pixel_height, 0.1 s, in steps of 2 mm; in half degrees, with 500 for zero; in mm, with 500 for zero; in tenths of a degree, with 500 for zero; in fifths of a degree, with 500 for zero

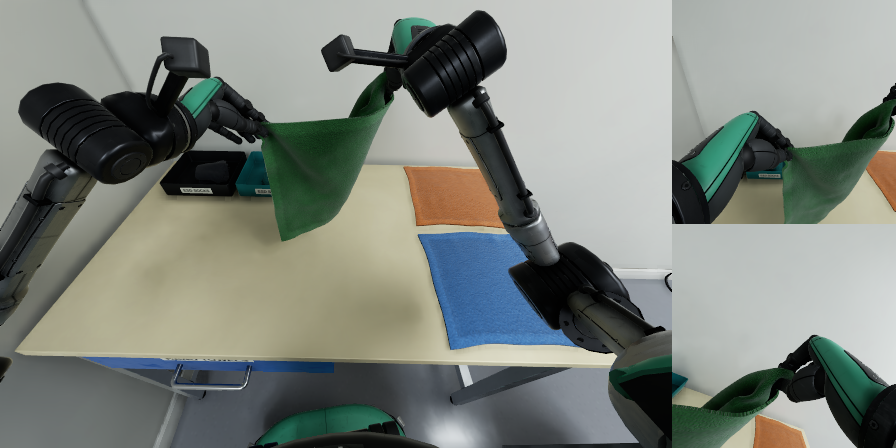R 94 135 453, -2 74 67, 11 -67 74, 0, tips 14 38 124, 22 52 126, 6 51 126, -13 48 122, -27 49 109. L -120 185 379, 52 69 50, 30 40 -87, 0, tips 15 -45 125, 23 -54 127, 2 -48 126, -12 -47 121, -28 -49 109. Base. Head -8 42. Camera 1330, 1 73 68, 100 -1 0

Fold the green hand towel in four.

R390089592498503502500t507542476i496473486m499486492r500500500l500500500 L249116578505499510501t506457474i495528486m503513492r500500500l500500500 B500500500
